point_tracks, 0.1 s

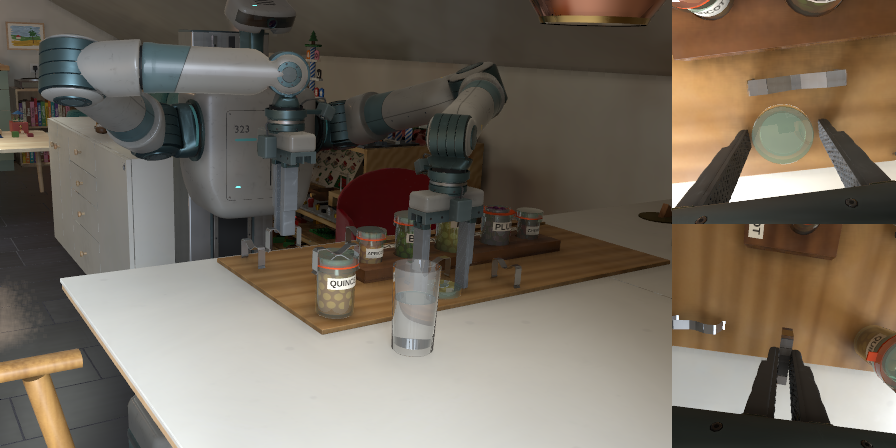R -89 5 1244, -3 97 24, 51 22 -83, 13. L 183 105 1257, -3 97 24, 84 -11 53, 82. Base. Camera 1171, 3 -97 -24
0: (284.4, 156.4, 1.215)
1: (279.1, 223.5, 1.258)
2: (287.8, 227.9, 1.230)
10: (444.9, 216.1, 1.228)
11: (462.2, 278.8, 1.285)
12: (417.3, 287.8, 1.230)
base: (0.000, 0.000, 0.000)

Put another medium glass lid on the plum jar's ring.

0: (287.9, 155.7, 1.218)
1: (284.2, 223.5, 1.256)
2: (289.5, 226.1, 1.239)
10: (445.7, 210.2, 1.227)
11: (454.5, 274.8, 1.274)
12: (427.3, 280.2, 1.240)
